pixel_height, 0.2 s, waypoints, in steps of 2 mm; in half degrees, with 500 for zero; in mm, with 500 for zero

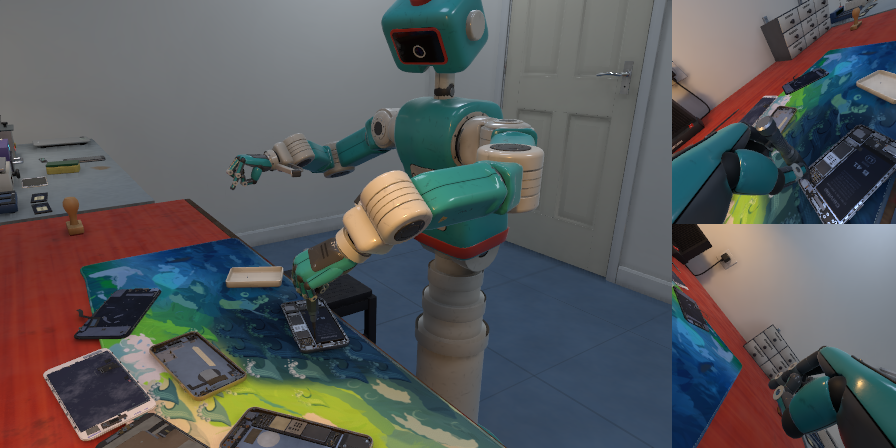R -206 244 984, -56 74 -38, -61 -67 -42, 0, tips 14 29 53, 12 32 82, 4 29 49, -6 27 43, -15 25 40. L -31 273 567, -9 89 45, 98 0 20, 4, tips 12 -22 83, 11 -42 83, 4 -29 43, -6 -27 38, -14 -27 34. Camera 1108, 0 31 95, 100 1 0

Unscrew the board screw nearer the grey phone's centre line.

R233185432500499500500t500500500i500500499m500500500r500500501l500500500 L311290416500500500496t500489496i501511497m500500501r500500500l500500500
